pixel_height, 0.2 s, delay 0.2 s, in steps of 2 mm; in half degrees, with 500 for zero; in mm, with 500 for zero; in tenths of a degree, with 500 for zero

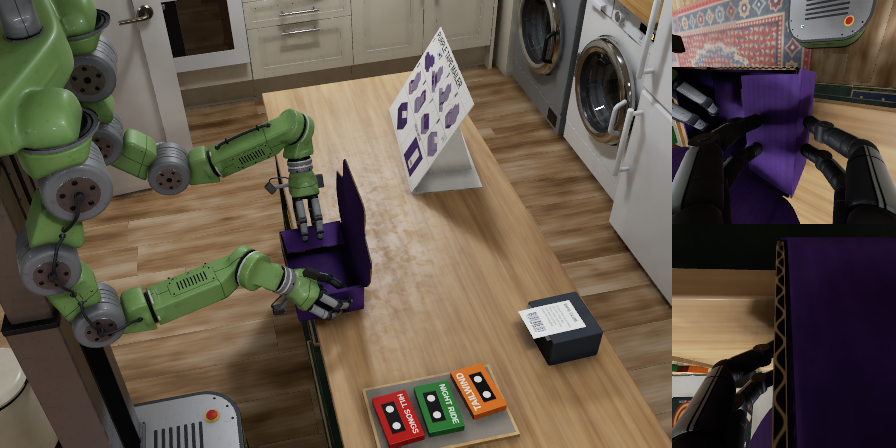R -51 1209 1122, 74 65 18, -24 0 97, 3, tips 19 -8 145, 18 11 142, -18 10 145, -18 -9 144. L -126 1176 1326, 9 90 -43, -19 44 88, 45, tips 18 28 146, 18 -32 147, -18 -33 147, -18 28 146. Base. Camera 2112, -4 66 75, 100 5 0

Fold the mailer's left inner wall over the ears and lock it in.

R342301451501500500497t500524486i500470481m500461471r500538472 L310233465515500503476t500490498i500512498m500512497r500488498 B500500500
